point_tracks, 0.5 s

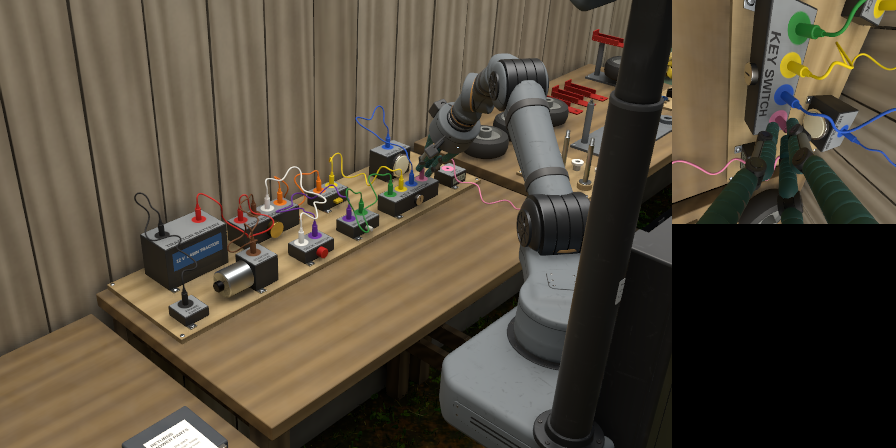R 213 -134 1936, -28 46 84, -96 -9 -27, 13. Base. Camera 937, 1 -87 -50
0: (445.0, 138.9, 1.835)
1: (431.4, 167.3, 1.941)
2: (418.4, 165.7, 1.931)
base: (0.000, 0.000, 0.000)

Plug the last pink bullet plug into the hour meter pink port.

0: (448.1, 136.0, 1.822)
1: (435.6, 164.6, 1.929)
2: (419.3, 162.6, 1.917)
